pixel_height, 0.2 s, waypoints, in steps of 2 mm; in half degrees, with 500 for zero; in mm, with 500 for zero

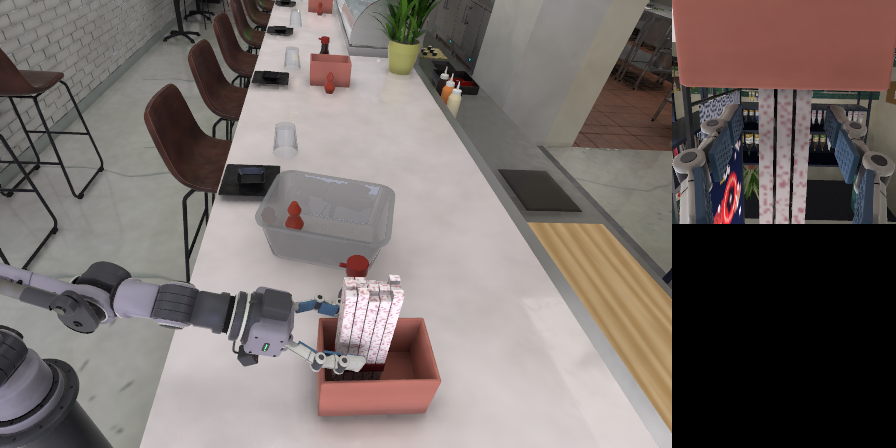R 58 468 312, 96 29 5, -5 0 100, 70. Camera 1670, 5 64 76, 100 -8 0

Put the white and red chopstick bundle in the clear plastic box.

R350335601501500500461
